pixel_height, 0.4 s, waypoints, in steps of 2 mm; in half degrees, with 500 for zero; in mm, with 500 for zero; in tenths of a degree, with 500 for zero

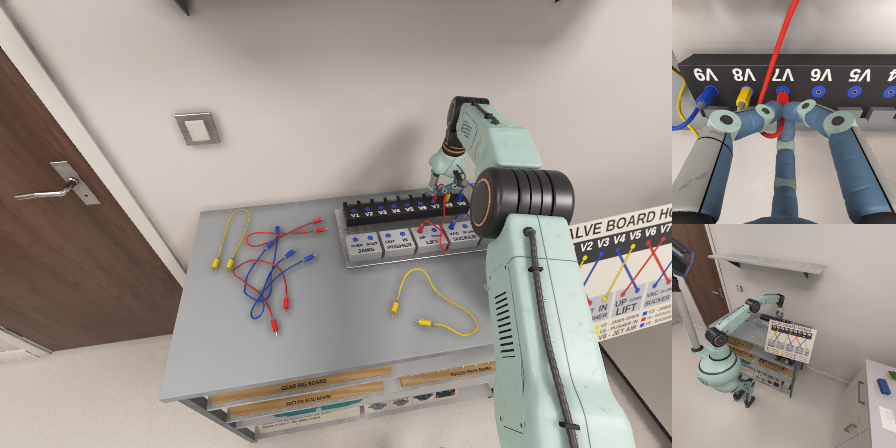R 301 569 662, 0 100 9, -93 -4 36, 1, tips 0 -9 147, 6 3 145, -7 6 147. Base. Camera 1523, 0 74 68, 100 0 0

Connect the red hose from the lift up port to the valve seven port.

R435190475500500500499t500514493i485492491m516489489 B500500500
